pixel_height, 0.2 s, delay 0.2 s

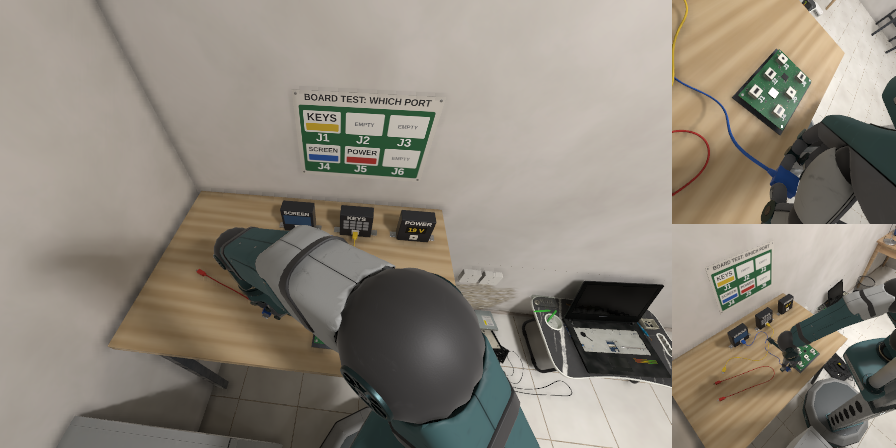R -161 631 255, -45 89 1, 86 44 -26, 7, tips 18 31 107, 20 62 109, 6 45 63. Base. Head 38 51. Camera 783, 0 77 64, 100 0 0

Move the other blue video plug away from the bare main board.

R246319067492516477493t503511494i501485491 B500500500
